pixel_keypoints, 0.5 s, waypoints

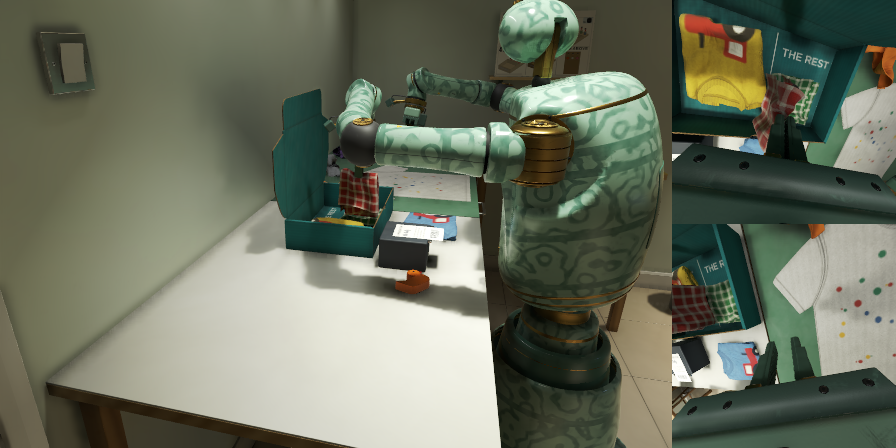R 223 -247 1466, -21 96 16, 21 -11 97, 20. L 64 -143 1251, -2 83 56, 24 -54 81, 2. Base. Camera 1266, 0 -93 -37

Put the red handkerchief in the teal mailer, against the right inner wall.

R576329500 L524365502523425499521428505 B500500500
